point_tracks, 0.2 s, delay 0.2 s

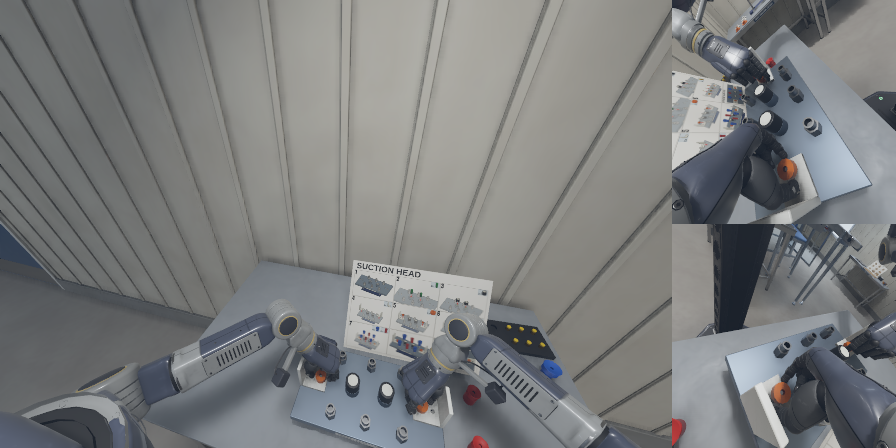R 211 444 550, 15 85 50, -93 29 -23, 19, tips 16 23 124, 15 71 125, 7 43 68, -10 42 58, -22 42 54. L -40 410 604, -15 82 56, -98 -19 1, 20, tips 16 -23 124, 15 -72 126, 7 -43 70, -10 -40 62, -21 -40 55. Base. Camera 767, 0 -84 -54
0: (423.4, 379.3, 0.490)
1: (427.6, 400.1, 0.554)
2: (414.1, 407.7, 0.546)
3: (0.016, 0.023, 0.124)
4: (0.015, 0.071, 0.125)
5: (0.007, 0.043, 0.068)
6: (-0.010, 0.042, 0.058)
7: (-0.022, 0.042, 0.054)
10: (325.8, 353.1, 0.537)
11: (313.0, 373.5, 0.604)
12: (327.4, 376.4, 0.604)
13: (0.016, -0.023, 0.124)
14: (0.015, -0.072, 0.126)
15: (0.007, -0.043, 0.070)
16: (-0.010, -0.040, 0.062)
17: (-0.021, -0.040, 0.055)
base: (0.000, 0.000, 0.000)

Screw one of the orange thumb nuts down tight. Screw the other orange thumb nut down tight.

0: (423.5, 379.4, 0.490)
1: (421.9, 395.1, 0.565)
2: (419.8, 413.2, 0.535)
5: (0.006, 0.043, 0.074)
6: (-0.010, 0.040, 0.064)
7: (-0.021, 0.039, 0.058)
10: (326.0, 353.1, 0.537)
11: (314.3, 380.1, 0.592)
12: (326.3, 370.3, 0.616)
14: (0.015, -0.071, 0.126)
15: (0.006, -0.043, 0.074)
16: (-0.010, -0.040, 0.064)
17: (-0.022, -0.040, 0.058)
